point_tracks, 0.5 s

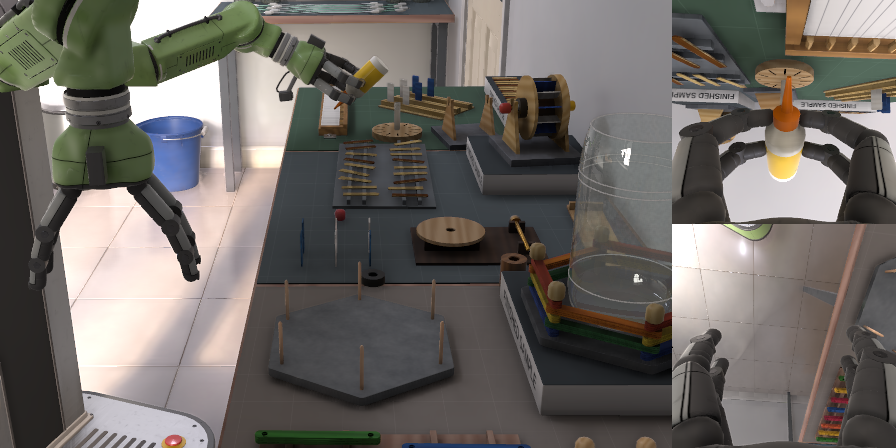R -219 41 876, 1 92 38, 99 -5 10, 126, tips 18 -74 147, 18 74 147, -18 74 147, -18 -74 147. L 48 -255 1679, 88 45 17, 1 -38 93, 18, tips 18 18 129, 18 -16 130, -18 -24 130, -18 25 130. Base. Camera 503, -1 -92 -39
0: (102.2, 149.0, 0.830)
1: (40.6, 268.1, 0.869)
2: (189.7, 259.9, 0.883)
3: (0.018, -0.074, 0.147)
4: (0.018, 0.074, 0.147)
5: (-0.018, 0.074, 0.147)
6: (-0.018, -0.074, 0.147)
10: (304.7, 59.7, 1.658)
11: (360.0, 87.5, 1.696)
12: (360.3, 92.2, 1.661)
13: (0.018, 0.018, 0.129)
14: (0.018, -0.016, 0.130)
15: (-0.018, -0.024, 0.130)
16: (-0.018, 0.025, 0.130)
base: (0.000, 0.000, 0.000)

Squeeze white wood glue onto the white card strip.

0: (102.3, 148.9, 0.830)
1: (40.6, 267.9, 0.869)
2: (189.7, 259.8, 0.883)
10: (304.2, 66.3, 1.685)
11: (358.6, 94.3, 1.717)
12: (358.8, 97.3, 1.695)
13: (0.018, 0.014, 0.127)
14: (0.018, -0.007, 0.126)
15: (-0.018, -0.013, 0.126)
16: (-0.018, 0.012, 0.124)
